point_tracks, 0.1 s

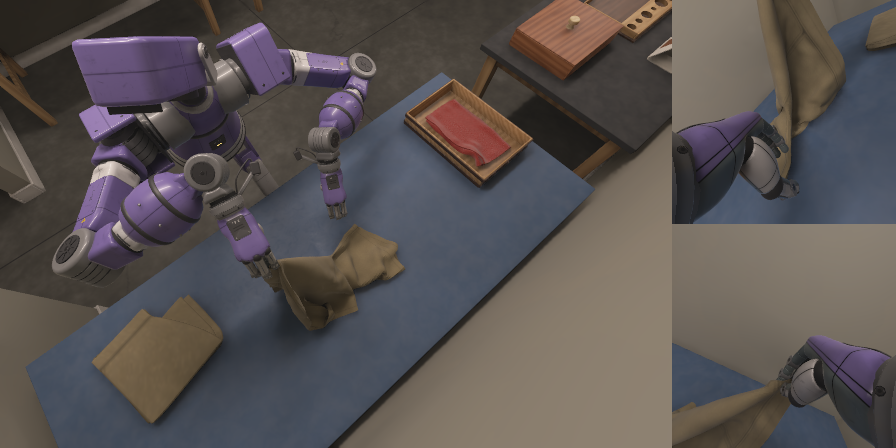R -139 83 697, 18 61 77, 46 64 -62, 0, tips 11 49 120, 22 55 125, 3 59 126, -12 50 122. L -14 -53 1037, 4 42 91, -24 -88 41, 44, tips 15 -17 125, 21 -76 125, 4 -76 125, -12 -77 122. Base. Camera 1059, -3 -38 -92
0: (246.8, 228.3, 0.605)
1: (267.2, 259.1, 0.703)
2: (270.4, 265.9, 0.691)
3: (0.011, 0.049, 0.120)
4: (0.022, 0.055, 0.125)
5: (0.003, 0.059, 0.126)
6: (-0.012, 0.050, 0.122)
10: (328.3, 186.2, 0.928)
11: (328.2, 197.5, 1.050)
12: (332.9, 214.9, 1.023)
13: (0.015, -0.017, 0.125)
14: (0.021, -0.076, 0.125)
15: (0.004, -0.076, 0.125)
16: (-0.012, -0.077, 0.122)
base: (0.000, 0.000, 0.000)

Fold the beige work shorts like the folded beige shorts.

0: (246.3, 228.0, 0.603)
1: (267.0, 258.9, 0.702)
2: (270.2, 265.7, 0.689)
3: (0.020, 0.075, 0.105)
4: (0.019, 0.034, 0.115)
5: (0.004, 0.046, 0.120)
10: (328.3, 186.2, 0.928)
11: (328.2, 197.4, 1.050)
12: (332.9, 214.9, 1.023)
15: (0.004, -0.075, 0.125)
